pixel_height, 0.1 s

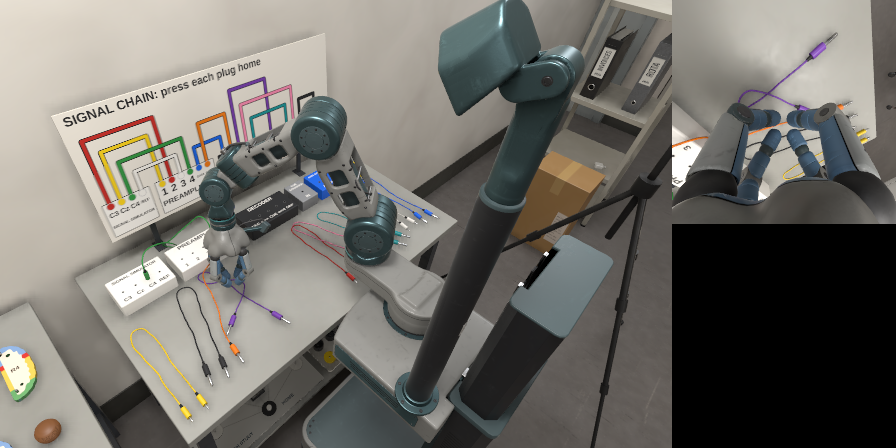R -218 863 679, 5 98 -21, -45 -17 -88, 19, tips 0 -19 157, 18 0 156, 0 19 157, -18 0 156. Base. Camera 965, 4 70 72, 100 -6 0

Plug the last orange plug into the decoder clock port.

R229294098471486485505t500498500i503500501m500503501r497500501 B500500500
